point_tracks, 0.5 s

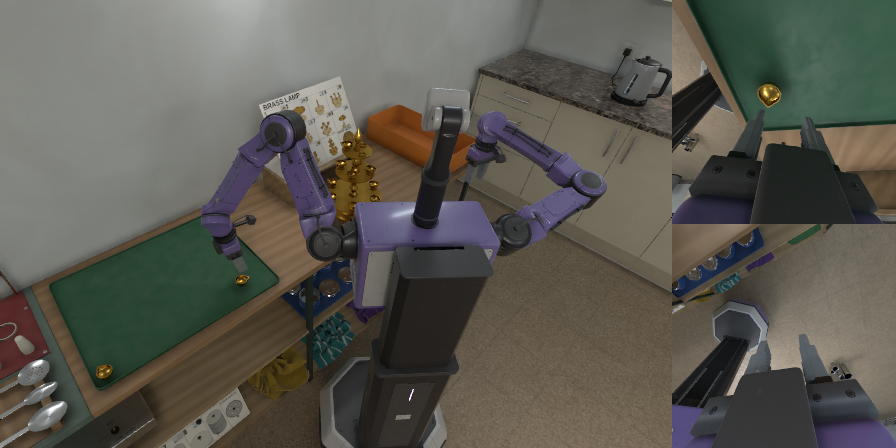R 496 -167 1420, -4 75 66, 88 -29 38, 42. L -308 119 1270, 15 67 73, -41 -63 66, 53. Base. Camera 1832, 4 -74 -67
0: (483.0, 147.1, 1.340)
1: (466.9, 178.6, 1.408)
2: (479.7, 174.3, 1.432)
10: (225.7, 236.0, 1.183)
11: (236.2, 252.6, 1.294)
12: (241.8, 268.2, 1.246)
base: (0.000, 0.000, 0.000)

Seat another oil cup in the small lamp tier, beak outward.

0: (483.1, 147.2, 1.341)
1: (466.9, 178.6, 1.408)
2: (479.8, 174.3, 1.432)
10: (225.1, 246.7, 1.173)
11: (235.6, 262.8, 1.284)
12: (241.4, 278.7, 1.235)
